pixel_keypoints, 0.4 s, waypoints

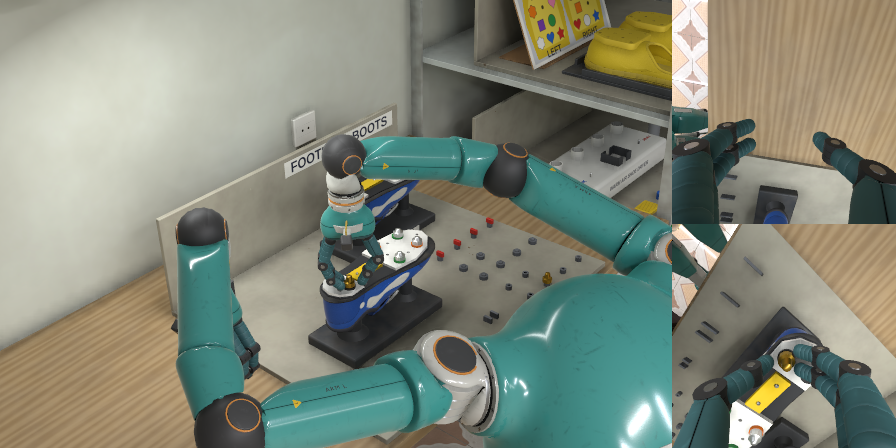R 26 94 1638, 5 86 51, -100 6 1, 21, tips 0 -20 145, 12 18 146, -12 18 146. L -172 214 1441, 6 86 51, -81 -25 52, 62, tips 0 40 145, 12 -39 146, -12 -39 147. Base. Camera 1076, -5 -86 -50

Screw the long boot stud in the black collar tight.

R510490500522578500505580500t500504500i500496500m500494500 L377612500365694501408722499t500500500i500500500m500500500 B500500500
